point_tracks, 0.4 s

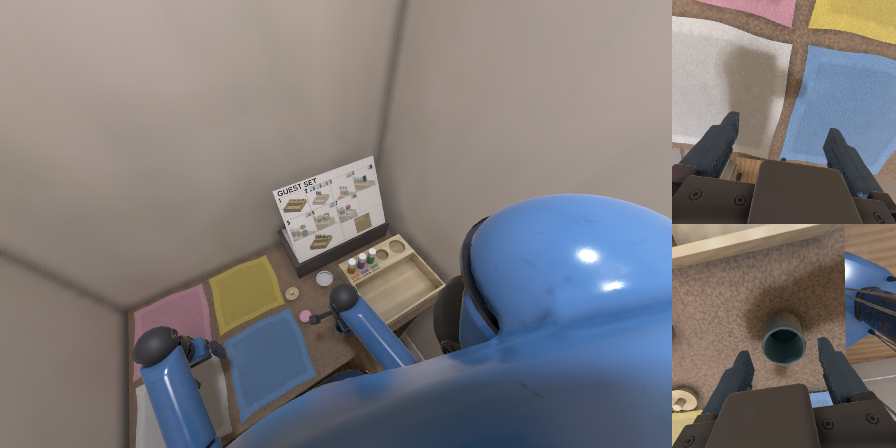R 21 335 788, 0 63 78, 49 68 -55, 71. L -376 397 662, 0 63 77, 87 -38 32, 94. Base. Camera 911, 0 -63 -78
0: (341.9, 310.1, 0.694)
1: (334.6, 310.2, 0.813)
2: (348.2, 334.8, 0.762)
10: (181.3, 354.3, 0.569)
11: (223.2, 351.3, 0.680)
12: (181.2, 374.3, 0.644)
base: (0.000, 0.000, 0.000)

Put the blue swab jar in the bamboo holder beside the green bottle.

0: (341.6, 313.9, 0.725)
1: (334.8, 314.2, 0.842)
2: (347.5, 337.2, 0.793)
10: (181.3, 354.2, 0.569)
11: (223.2, 351.3, 0.680)
12: (181.2, 374.2, 0.644)
